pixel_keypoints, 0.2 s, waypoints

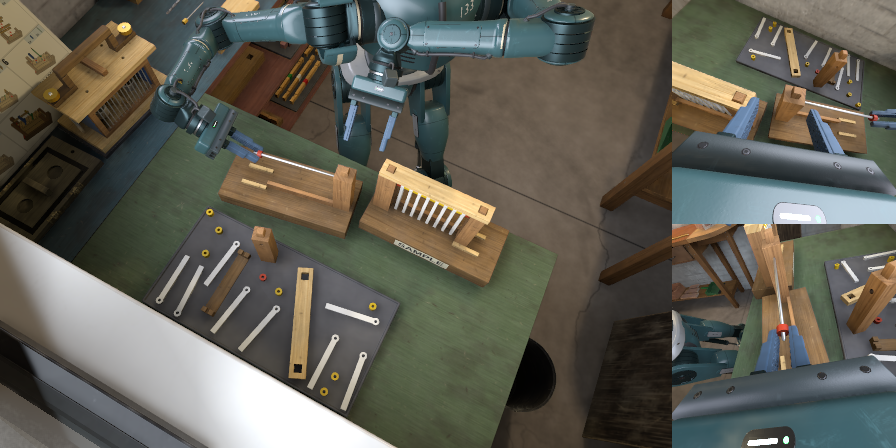R -184 -162 1027, 82 44 36, -31 87 -38, 15. L 62 -177 948, -26 91 34, -95 -30 9, 68. Base. Camera 1907, 1 -38 -92

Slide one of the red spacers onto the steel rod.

R377355498427391496424401501 L545287500509365500548382500 B500500500
